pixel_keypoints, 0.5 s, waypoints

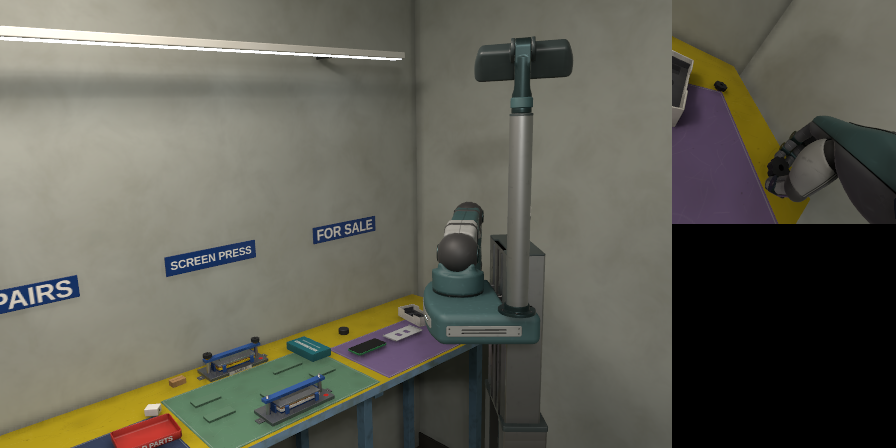R 564 349 2246, 11 91 40, 29 -41 86, 24, tips 15 26 125, 21 65 126, 4 64 125. Base. Camera 871, -4 -98 -19

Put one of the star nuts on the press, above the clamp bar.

R633579481634611499635604492t502517496i499487496m500496498
